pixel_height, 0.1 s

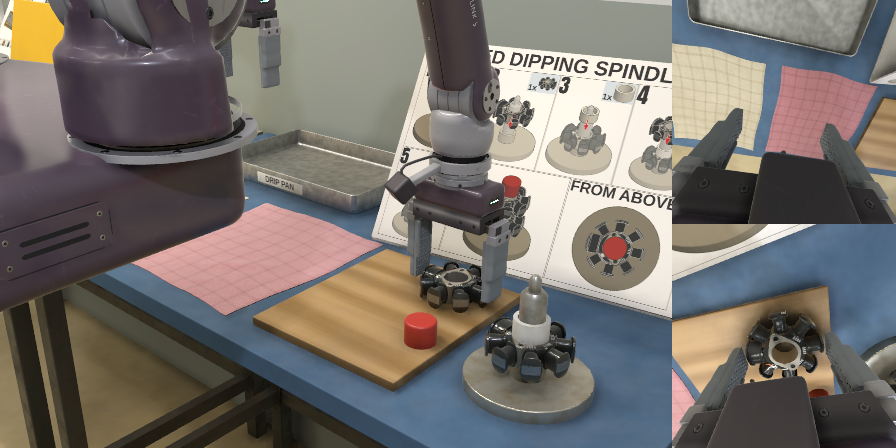R 134 427 856, -1 100 -1, 72 0 -70, 94. L -137 245 1174, 0 100 0, 73 0 -68, 94. Base. Camera 466, -1 38 92, 100 2 0

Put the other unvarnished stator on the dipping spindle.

R454275039500500500460 L245073221500500500500 B500500500
